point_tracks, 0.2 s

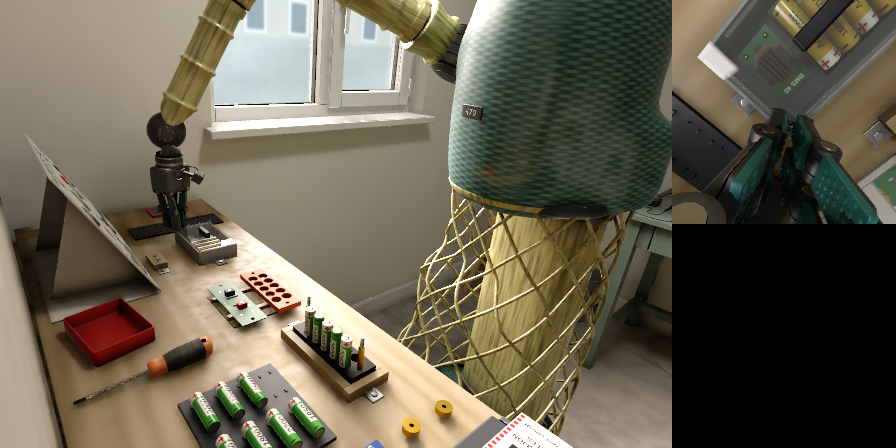R -414 -7 1084, -7 92 38, -41 33 -85, 7. Base. Camera 484, 6 -92 -38
0: (169.7, 175.1, 1.038)
1: (177.4, 218.5, 1.096)
2: (169.6, 222.0, 1.072)
base: (0.000, 0.000, 0.000)

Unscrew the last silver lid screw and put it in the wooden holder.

0: (168.8, 175.9, 1.033)
1: (173.6, 219.8, 1.087)
2: (171.6, 222.8, 1.069)
